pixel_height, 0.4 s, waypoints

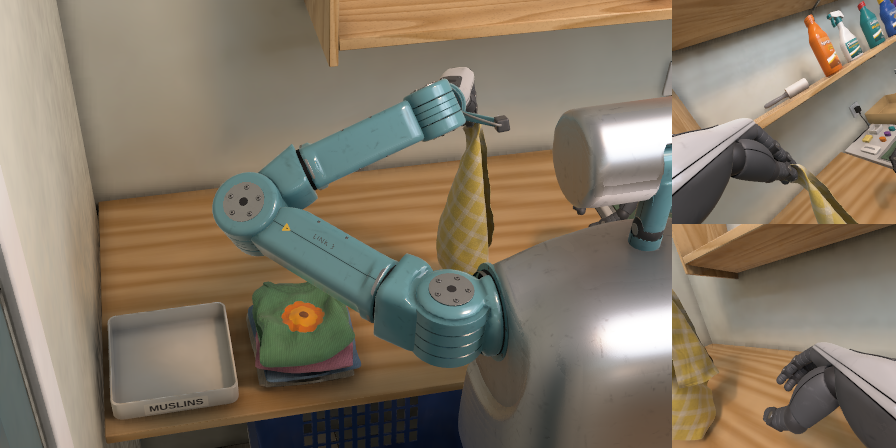R 451 1083 1327, -75 64 -17, -29 -9 95, 36, tips 15 21 124, 21 72 125, 4 72 125. L 213 846 1277, 29 87 39, -5 42 -91, 0, tips 16 -43 125, 22 -55 127, 5 -44 124. Base. Camera 1234, 1 64 77, 100 -1 0

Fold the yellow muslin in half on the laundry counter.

R588215152500500500501t500500500i500500500m500501500 L467117387500499500500t503463481i497528486m500509494
